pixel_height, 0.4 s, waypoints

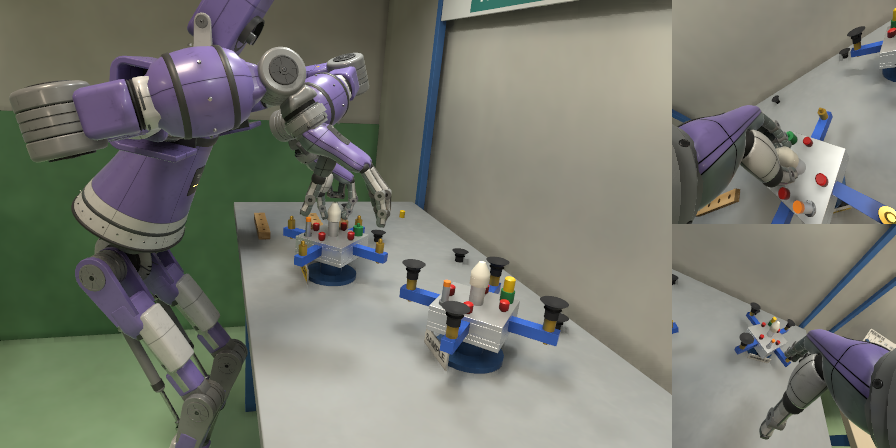R 25 218 734, 0 100 0, 99 0 -13, 96, tips 15 -12 123, 21 106 124, 4 106 125, -13 107 122. L 17 317 1059, 0 100 -1, -93 -1 -36, 29, tips 15 -24 124, 24 -68 126, 7 -69 125, -10 -40 66. Base. Camera 468, 2 31 95, 100 -6 0

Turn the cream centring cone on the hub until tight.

R342211251500500500500t500500500r500500500 L334212151500535500493t500498500i500506499m500506500r500500500 B500500500
